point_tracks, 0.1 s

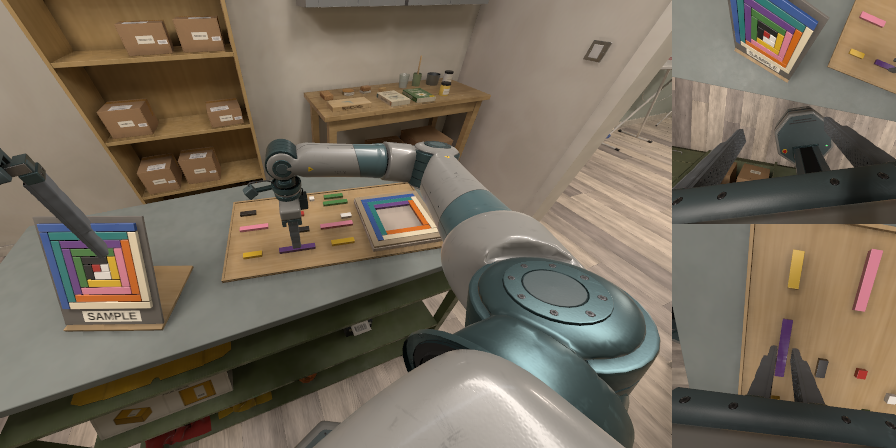R -116 46 717, 0 72 70, -20 -68 70, 22. L -376 61 303, 0 72 69, 77 -44 46, 128. Base. Head -40 44. Camera 1439, 0 -72 -69
0: (289.6, 207.4, 0.634)
1: (295.7, 244.4, 0.702)
2: (294.5, 233.7, 0.732)
10: (-88.2, 194.2, 0.220)
11: (100.7, 243.8, 0.337)
12: (-63.6, 309.2, 0.269)
base: (0.000, 0.000, 0.000)
head: (-0.692, 0.765)

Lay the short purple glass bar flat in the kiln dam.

0: (289.7, 208.8, 0.636)
1: (295.5, 245.6, 0.704)
2: (294.3, 234.9, 0.734)
10: (-88.1, 194.2, 0.220)
11: (100.9, 243.6, 0.337)
12: (-63.3, 309.2, 0.269)
